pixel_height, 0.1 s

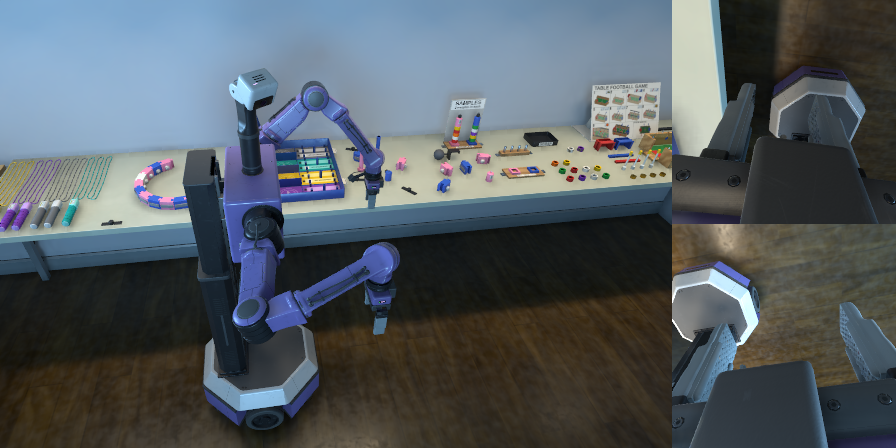R 131 984 813, 0 100 0, 17 0 -99, 94. L 172 1140 1540, 0 100 0, 10 0 -100, 49. Base. Camera 1234, 2 63 77, 100 -3 0

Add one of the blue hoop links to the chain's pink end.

R373314250500500500500 L369201095500500500500 B566500500
